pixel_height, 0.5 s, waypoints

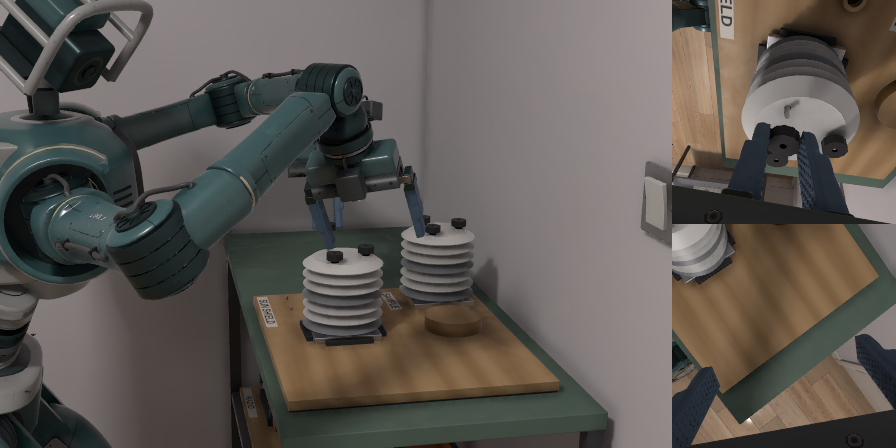R 49 341 1270, 26 92 30, 95 -20 -23, 110. L -13 395 1534, 6 94 -33, 99 -2 12, 23. Base. Camera 582, 0 25 97, 100 0 0

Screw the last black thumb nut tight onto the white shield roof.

R372231241500500500500 L327227176499496502477 B500500500
